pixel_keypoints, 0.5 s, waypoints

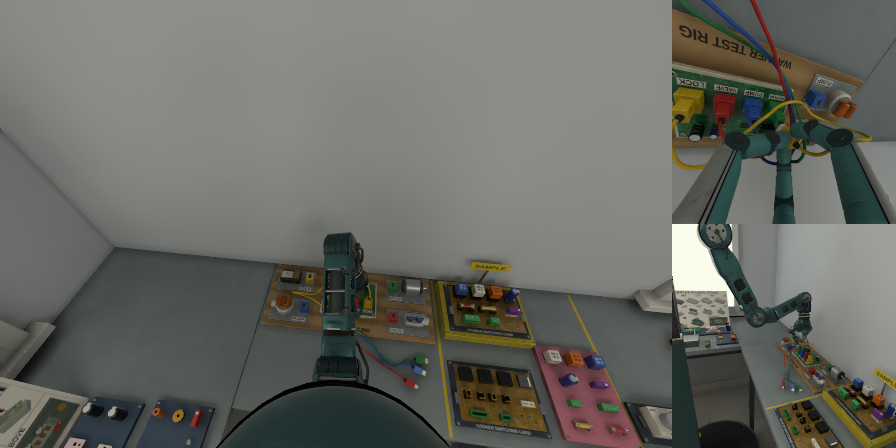R -7 198 812, -34 48 81, -88 -47 -9, 6, tips 0 -1 146, 15 8 151, -14 8 152. Base. Camera 845, 0 -67 -74

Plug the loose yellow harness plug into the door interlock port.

R498545599480575563476572561t500506496i475486484m525486484 B500500500
